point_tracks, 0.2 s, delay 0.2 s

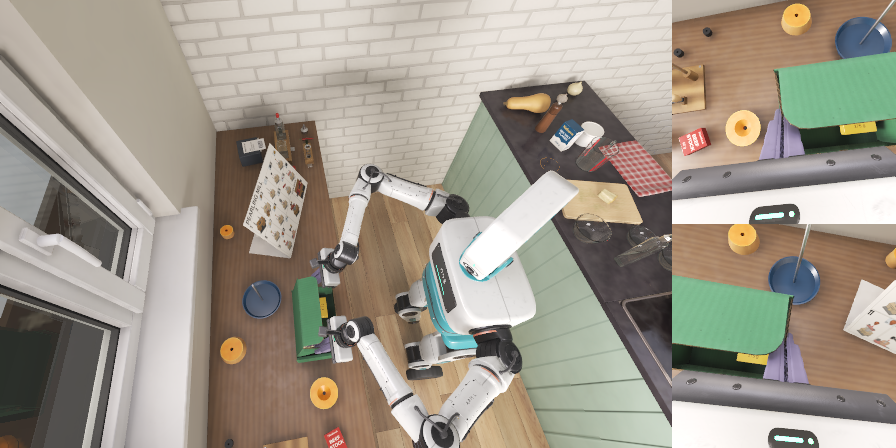R -94 219 1183, -49 50 72, -15 -86 49, 2. L -58 420 1068, -48 50 72, -15 -86 49, 2. Base. Camera 1306, 0 -50 -87
0: (324.8, 269.3, 1.097)
1: (310.2, 284.7, 1.178)
2: (309.5, 279.2, 1.188)
10: (335.1, 339.8, 0.981)
11: (317.5, 344.7, 1.073)
12: (318.3, 351.5, 1.062)
base: (0.000, 0.000, 0.000)

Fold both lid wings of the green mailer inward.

0: (342.4, 274.3, 1.158)
1: (318.4, 287.1, 1.212)
2: (317.9, 282.2, 1.223)
10: (353.8, 339.2, 1.046)
11: (325.4, 341.2, 1.114)
12: (327.6, 355.0, 1.092)
